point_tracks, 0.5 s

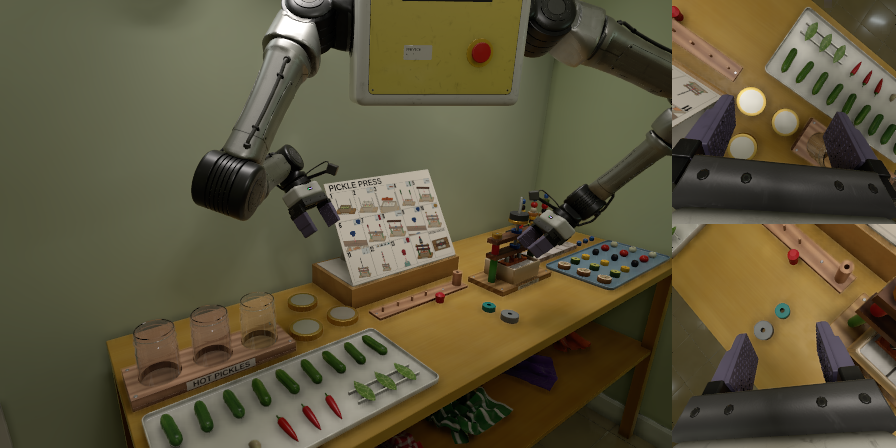R 524 58 1138, -71 66 24, 3 -31 95, 63. L -36 1 1016, 52 85 -6, -50 25 -83, 94. Base. Camera 594, 0 -95 -31
0: (566.4, 214.9, 1.110)
1: (535.5, 250.2, 1.099)
2: (522.9, 239.2, 1.178)
10: (294.4, 181.5, 1.024)
11: (306.8, 229.7, 0.969)
12: (332.1, 218.0, 1.063)
base: (0.000, 0.000, 0.000)

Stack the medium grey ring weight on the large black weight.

0: (564.4, 261.4, 1.077)
1: (528.9, 296.3, 1.076)
2: (520.6, 282.1, 1.154)
